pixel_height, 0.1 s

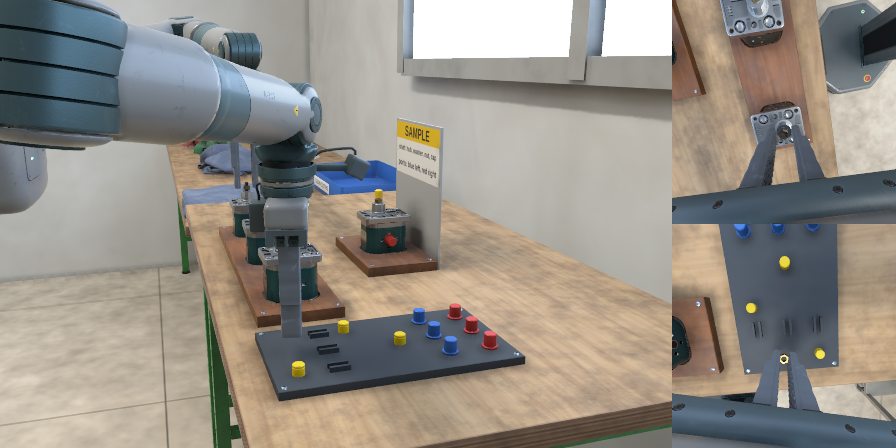R -59 318 748, 0 100 0, 3 0 -100, 12. L -187 240 1304, 0 100 1, -97 0 -22, 25. Base. Camera 368, 0 25 97, 100 1 0

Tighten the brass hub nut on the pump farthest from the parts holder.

R289298074500477500488 L245181128 B500500500
